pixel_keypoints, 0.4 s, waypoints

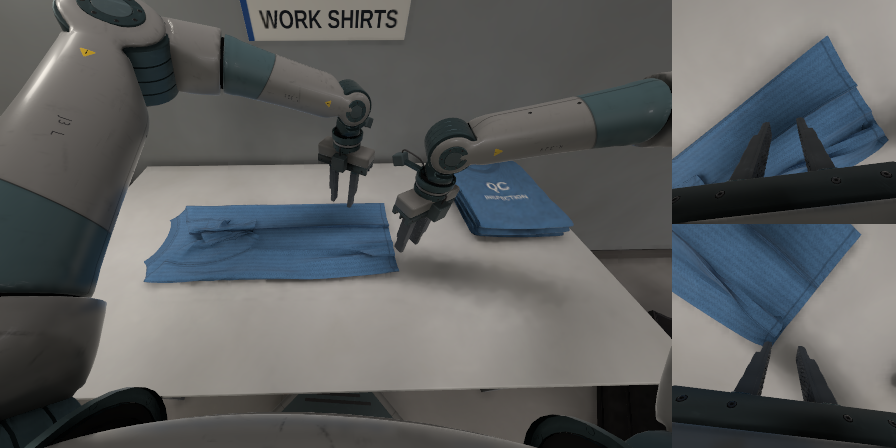R 179 45 560, -3 67 75, 86 -36 35, 39. L 18 -72 644, -4 66 75, 89 37 -28, 40. Base. Head 3 49. Camera 537, 0 -66 -75

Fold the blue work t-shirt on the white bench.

R576497520548543532571544503 L557413605557462607536460573 B500500500 E499500
